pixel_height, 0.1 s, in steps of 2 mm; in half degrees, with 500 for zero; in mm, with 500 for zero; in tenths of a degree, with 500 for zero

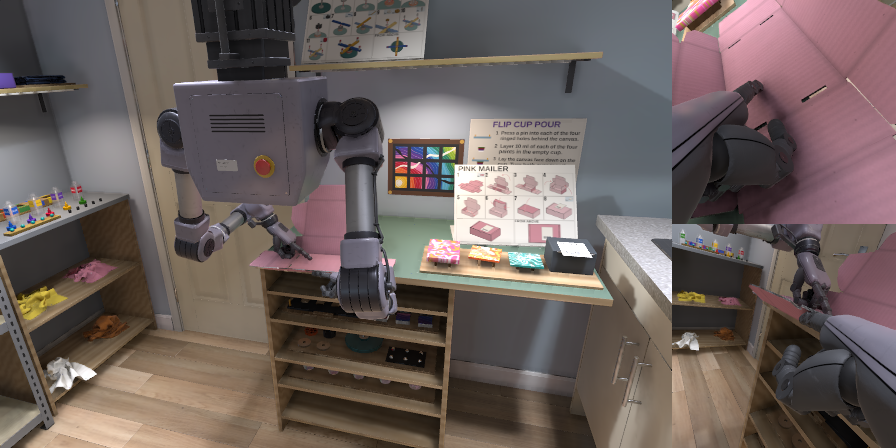R -55 661 1081, -51 85 10, -41 -34 85, 3, tips 32 76 90, 30 144 97, 5 43 74, -11 40 66, -27 37 61. L -215 641 1333, -12 99 -3, -97 -11 22, 5, tips 33 -77 90, 31 -151 86, 5 -43 74, -11 -40 66, -27 -37 60. Base. Camera 1448, -1 36 93, 100 4 0

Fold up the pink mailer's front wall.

R327293404496500498502t500500500i501503495m500500500r500500500l500500501 L281264397500499508496t500500501i499509512m500500500r500500499l499500500
